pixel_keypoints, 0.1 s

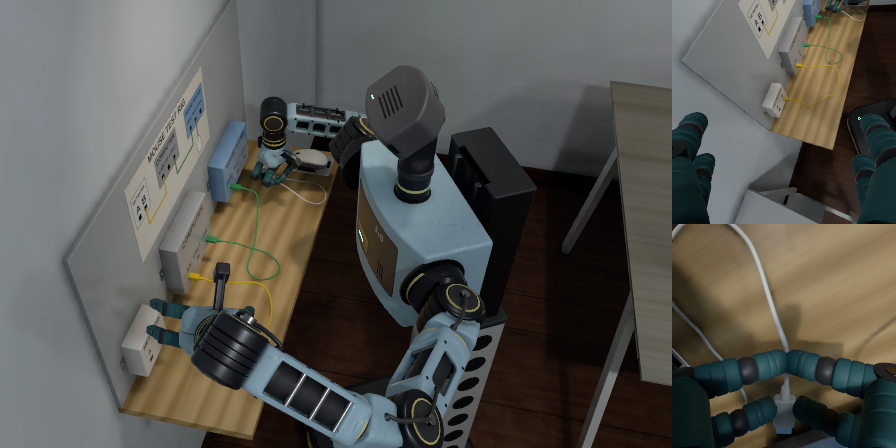R -161 -113 1891, -5 68 73, -65 53 -54, 0, tips 19 -4 109, 19 7 109, -19 14 108, -19 -13 108. L -189 138 1015, -32 -2 95, 94 12 32, 112, tips 19 66 131, 19 -66 131, -19 -66 131, -19 66 131. Base. Camera 1338, 3 -70 -72

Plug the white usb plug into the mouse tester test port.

R435382498437430499434437498t500509494i500487491m500491494r500509494 L380664500412648500319638500 B500500500
